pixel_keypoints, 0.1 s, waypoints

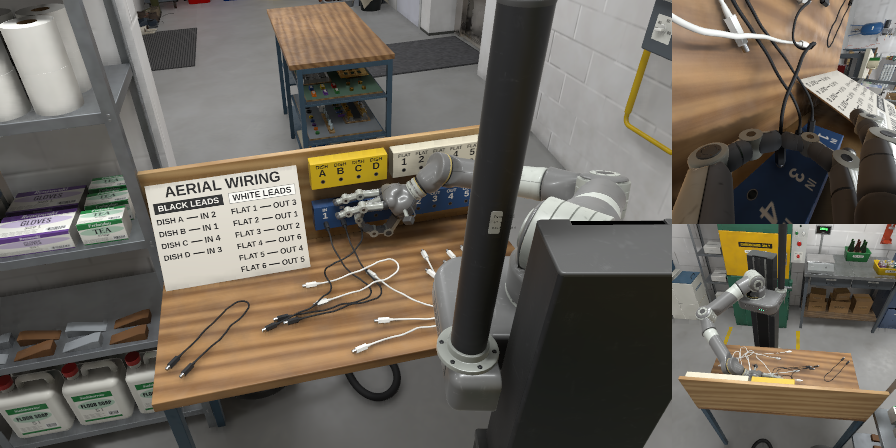R 73 8 1434, -77 55 32, -62 -57 -54, 0, tips 0 -15 159, 30 95 176, 0 5 162, -30 95 176. Base. Camera 944, -4 -80 -59

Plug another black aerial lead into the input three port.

R560460506529499508523491505t500514490i500500500m500477482r500500500 B500500500
